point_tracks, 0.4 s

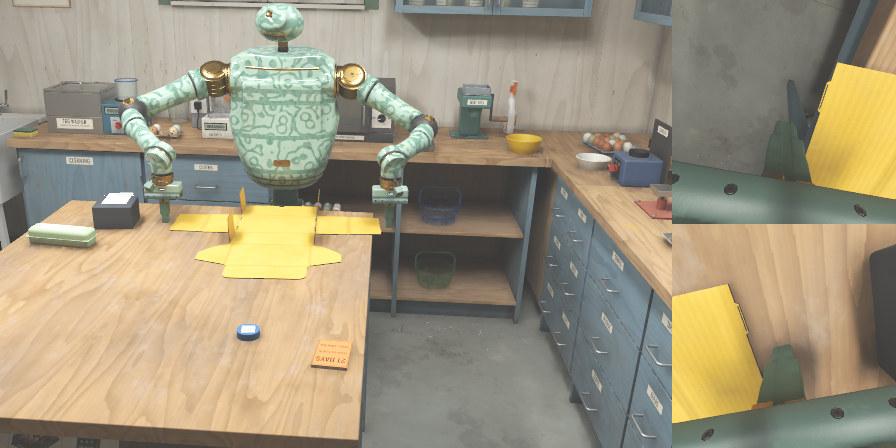R -548 -17 2175, -1 94 35, -100 -2 1, 0. L 170 -2 2171, -1 94 34, -100 -2 1, 0. Base. Camera 764, 2 -94 -35
0: (161.9, 181.9, 2.132)
1: (167.8, 217.7, 2.175)
2: (161.6, 217.6, 2.175)
10: (389.3, 186.5, 2.130)
11: (384.7, 222.2, 2.171)
12: (390.9, 222.3, 2.171)
base: (0.000, 0.000, 0.000)

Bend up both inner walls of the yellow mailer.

0: (163.6, 182.8, 2.132)
1: (169.4, 218.5, 2.175)
2: (163.2, 218.4, 2.175)
10: (387.8, 186.9, 2.131)
11: (383.0, 222.6, 2.172)
12: (389.5, 222.7, 2.172)
